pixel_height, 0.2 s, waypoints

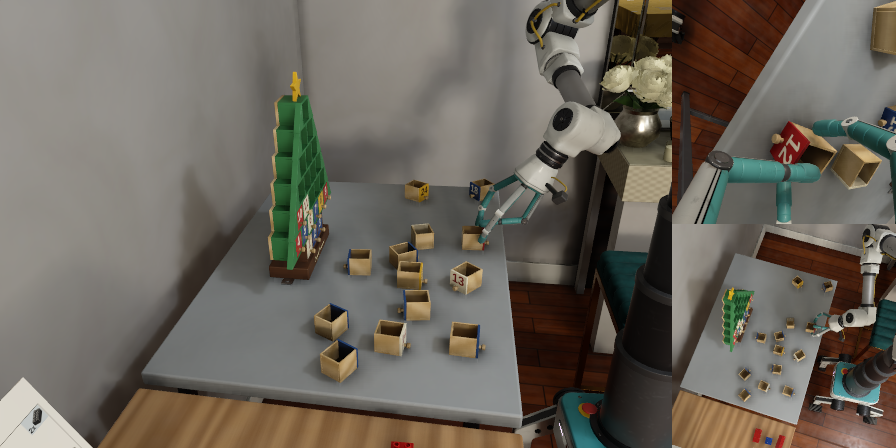R 307 624 1102, -50 86 8, -86 -51 11, 58, tips 0 30 179, 34 19 200, -33 19 200. Camera 653, -2 47 88, 100 5 0

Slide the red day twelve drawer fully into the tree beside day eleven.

R487235027500500500499t500500500i500500500m500500500
